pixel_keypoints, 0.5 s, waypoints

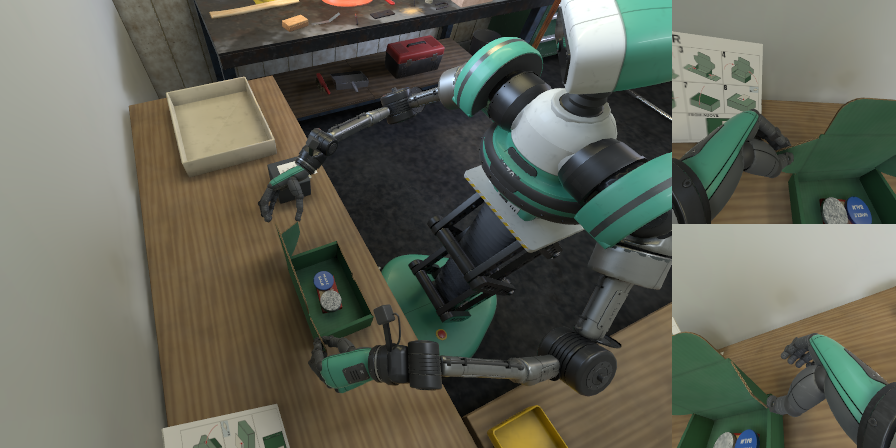R -137 -19 845, 1 100 0, -100 1 1, 63, tips 15 8 124, 21 86 125, 4 86 125, -12 86 122, -27 88 109. L -29 241 663, -40 -9 91, 83 -46 32, 0, tips 15 -39 124, 21 -50 125, 4 -52 125, -12 -52 122, -27 -49 110. Base. Camera 867, 3 -56 -83

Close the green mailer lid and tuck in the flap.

R421436491445500486415510471t500501500i500500500m500500500r500500500l500500500 L510721501490671502479681499t504470485i499518491m500506497r500504499l500500500 B500500500
